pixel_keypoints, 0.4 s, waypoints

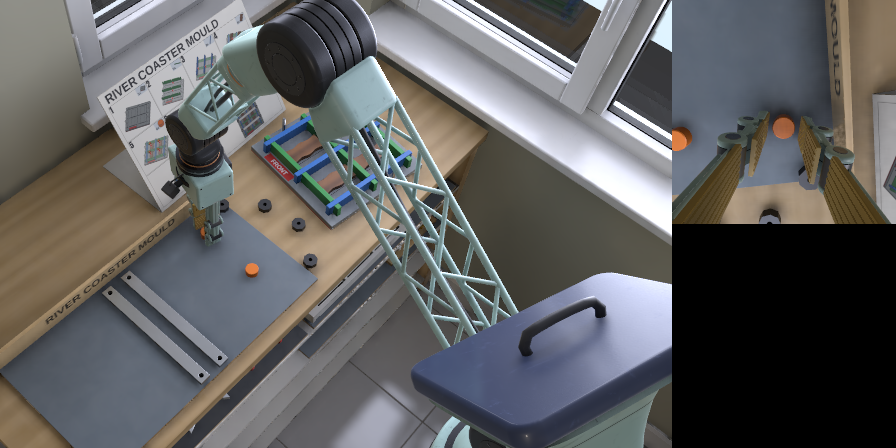R -280 8 1717, -8 55 83, -56 -71 42, 39. Camera 2289, 9 -55 -83

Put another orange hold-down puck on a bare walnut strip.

R368457501377520501364491501
